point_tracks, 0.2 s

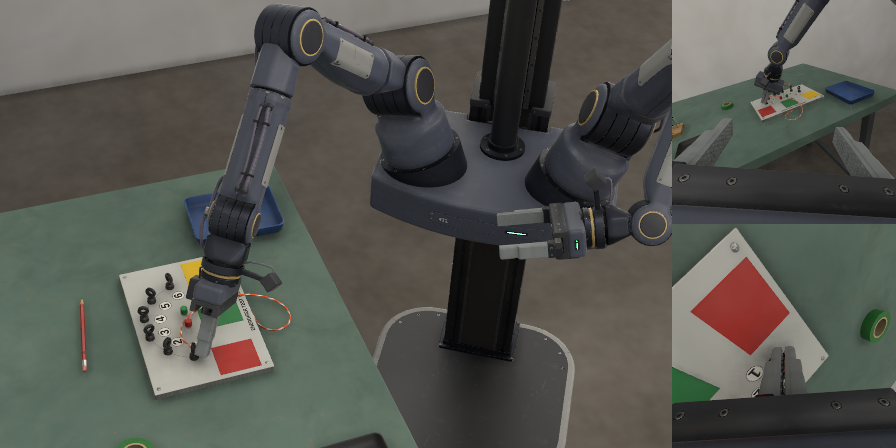R -218 204 1839, -24 95 20, -20 16 -97, 2. L 271 18 1785, -98 9 15, 10 -42 90, 110. Camera 2233, 2 -76 -64
0: (218.6, 278.6, 1.814)
1: (204.4, 345.5, 1.849)
2: (200.3, 349.0, 1.828)
10: (581.5, 227.4, 1.767)
11: (503.4, 217.0, 1.843)
12: (506.4, 252.3, 1.726)

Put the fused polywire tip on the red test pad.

0: (218.3, 278.7, 1.813)
1: (203.9, 345.7, 1.847)
2: (200.0, 349.0, 1.827)
10: (581.6, 227.6, 1.766)
11: (503.5, 217.2, 1.843)
12: (506.5, 252.5, 1.726)
